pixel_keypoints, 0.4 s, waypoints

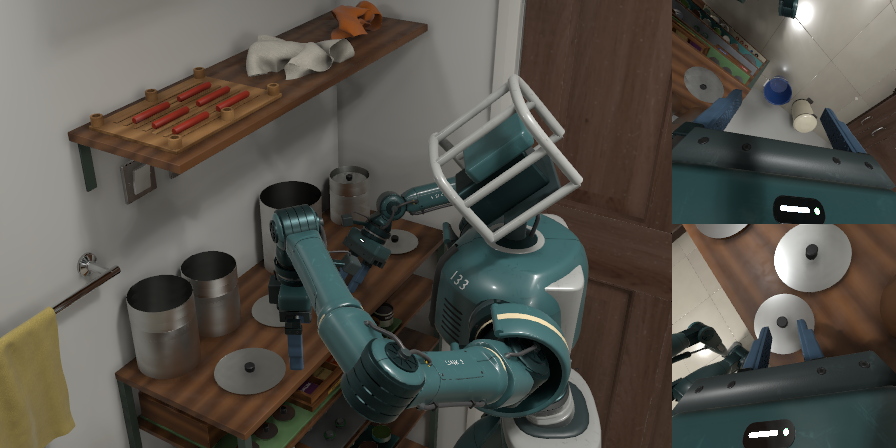R 24 137 1976, -50 86 10, -56 -41 72, 36. L -57 185 1369, 2 86 50, -7 50 -86, 110. Base. Camera 1176, -2 -86 -50

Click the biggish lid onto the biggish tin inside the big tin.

R535522499516596499502580498 L461577500 B500500500
